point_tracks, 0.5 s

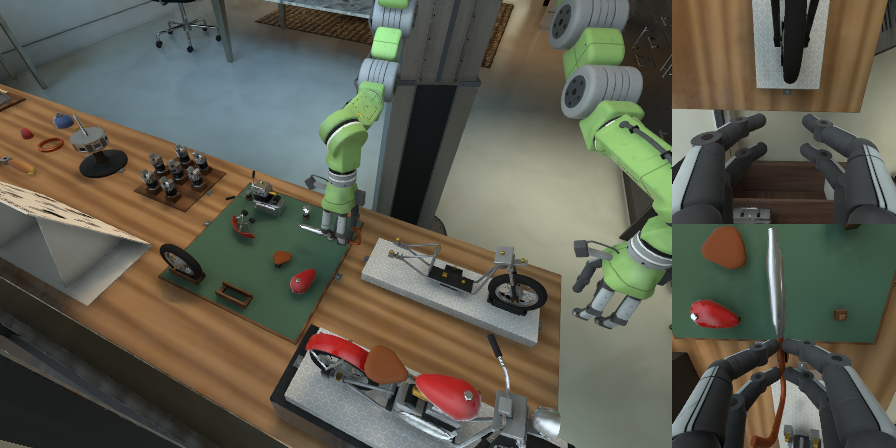R 12 28 800, -1 80 60, 45 -53 72, 1, tips 18 -12 146, 18 5 146, -18 6 146, -18 -11 146. L 474 146 626, -2 66 75, 43 -67 61, 39, tips 19 27 147, 18 -28 146, -18 -27 147, -18 27 146. Base. Camera 689, 2 -66 -75
0: (340.9, 191.6, 0.728)
1: (338.0, 237.3, 0.792)
2: (341.8, 232.4, 0.807)
3: (0.018, -0.012, 0.146)
4: (0.018, 0.005, 0.146)
5: (-0.018, 0.006, 0.146)
6: (-0.018, -0.011, 0.146)
10: (633.1, 264.8, 0.536)
11: (588.8, 289.1, 0.644)
12: (589.7, 314.7, 0.608)
13: (0.019, 0.027, 0.147)
14: (0.018, -0.028, 0.146)
15: (-0.018, -0.027, 0.147)
16: (-0.018, 0.027, 0.146)
base: (0.000, 0.000, 0.000)

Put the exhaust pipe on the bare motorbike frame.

0: (409.0, 179.1, 0.675)
1: (398.5, 227.9, 0.743)
2: (401.3, 222.9, 0.757)
3: (0.018, 0.003, 0.138)
4: (0.018, -0.018, 0.133)
5: (-0.018, -0.017, 0.133)
6: (-0.018, 0.014, 0.133)
10: (633.5, 264.8, 0.536)
11: (589.0, 289.2, 0.644)
12: (589.9, 314.8, 0.608)
14: (0.018, -0.027, 0.147)
15: (-0.018, -0.027, 0.146)
